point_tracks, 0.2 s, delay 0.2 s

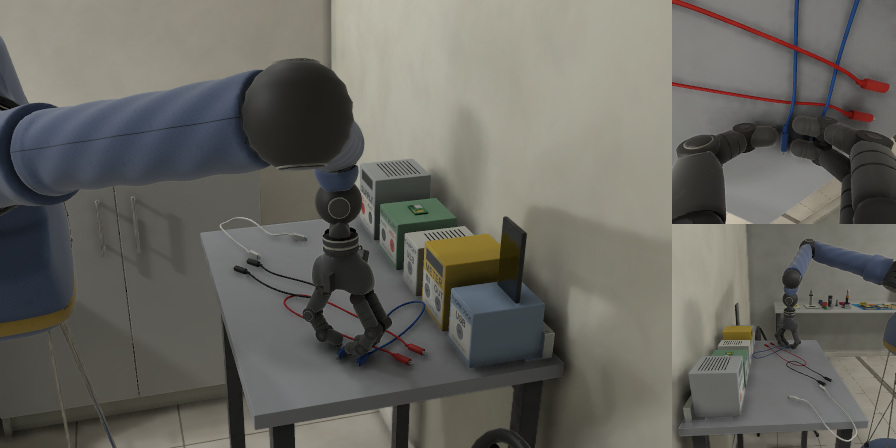R 18 213 1406, 5 95 32, 84 13 -52, 15, tips 0 -19 157, 15 19 159, -15 19 159. Camera 778, 0 -91 -41
0: (341.9, 281.8, 1.367)
1: (336.5, 343.6, 1.415)
2: (353.9, 347.9, 1.396)
3: (0.000, -0.019, 0.157)
4: (0.015, 0.019, 0.159)
5: (-0.015, 0.019, 0.159)

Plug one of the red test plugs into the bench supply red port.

0: (341.1, 284.6, 1.372)
1: (334.8, 345.9, 1.421)
2: (354.3, 350.7, 1.400)
3: (0.000, -0.022, 0.159)
4: (0.015, 0.021, 0.160)
5: (-0.015, 0.022, 0.160)
